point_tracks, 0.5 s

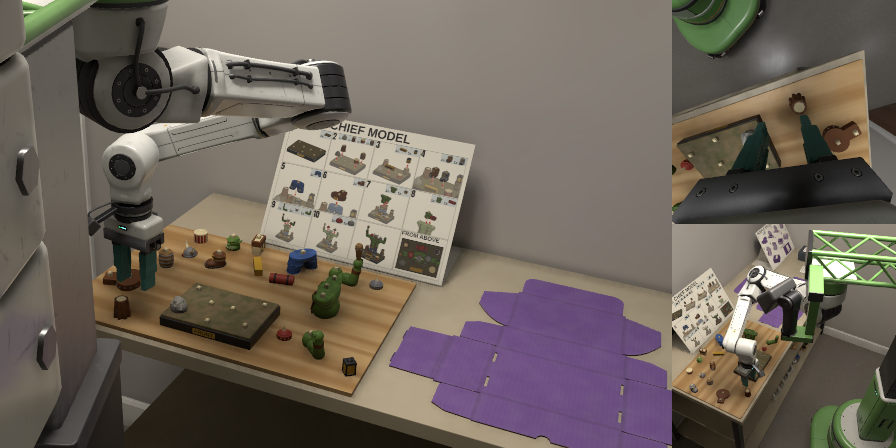R -355 95 1413, -7 90 43, -87 -26 41, 45. Base. Camera 1651, 7 -90 -43
0: (132.0, 215.1, 1.361)
1: (149.1, 281.6, 1.400)
2: (121.0, 271.1, 1.426)
base: (0.000, 0.000, 0.000)

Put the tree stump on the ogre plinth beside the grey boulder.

0: (115.9, 224.6, 1.372)
1: (132.7, 290.7, 1.408)
2: (106.4, 279.5, 1.438)
